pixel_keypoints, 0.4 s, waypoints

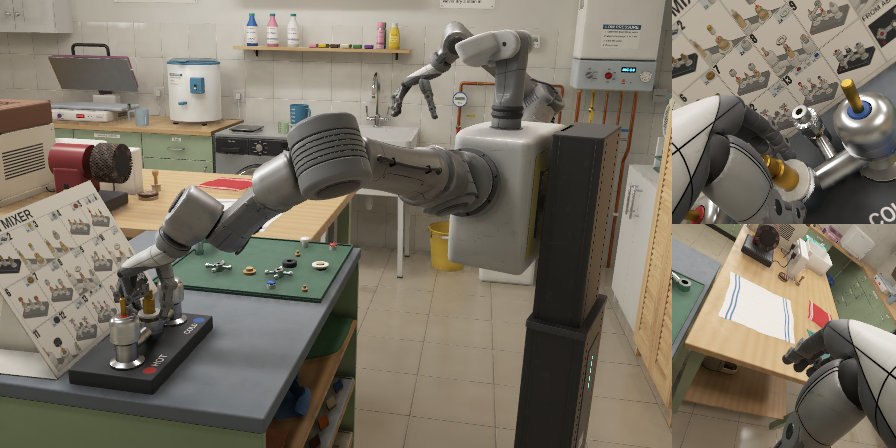R 228 -323 1906, -1 96 28, -86 -16 49, 104, tips 9 -10 133, 25 112 135, 7 113 135, -11 113 131. L -352 163 1228, -1 96 29, 98 7 -18, 38, tips 14 -22 134, 26 -77 135, 7 -75 135, -11 -46 61. Base. Camera 1464, 2 -96 -28

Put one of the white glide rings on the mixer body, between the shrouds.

R579271500 L309539500331631500296626501t499506500i500493500m500490501r500501503 B500500500
